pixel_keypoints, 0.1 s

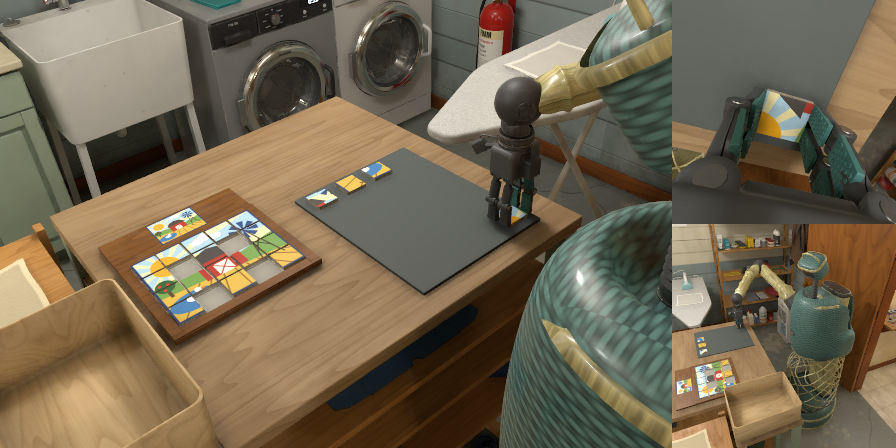R 344 -31 1280, 9 80 60, 79 -42 45, 50. Base. Camera 794, -8 -80 -59

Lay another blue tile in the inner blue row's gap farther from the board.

R674388492658477494680457492 B500500500
